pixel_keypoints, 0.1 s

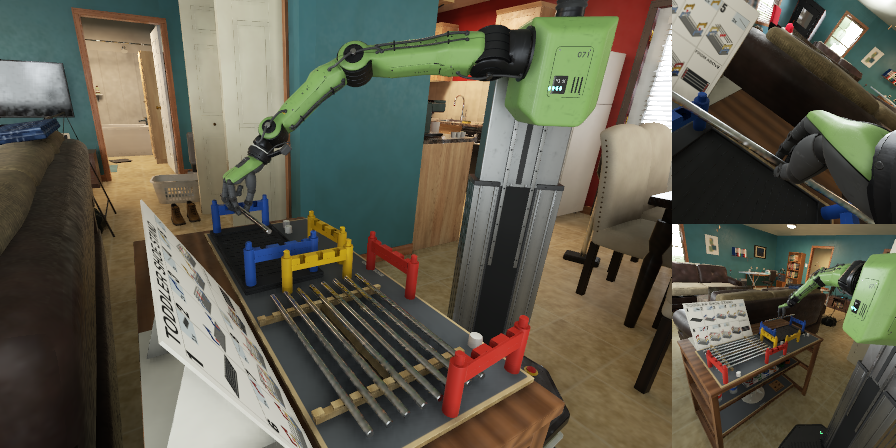R -251 -41 938, -2 95 31, -84 15 -52, 7, tips 14 36 125, 22 57 127, 4 58 125, -10 40 66. Base. Camera 441, 3 -94 -34

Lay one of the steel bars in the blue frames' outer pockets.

R403409500408476498402477502t500516495i499492498m501491496r500500499
